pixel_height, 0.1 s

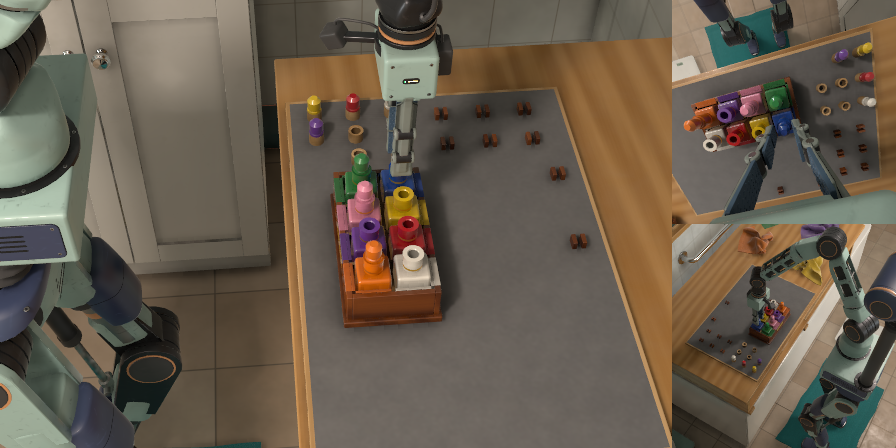R 75 908 907, 0 100 0, -9 0 100, 29. Base. Camera 1037, 0 76 65, 100 0 0

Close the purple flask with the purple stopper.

R397128161500500500500
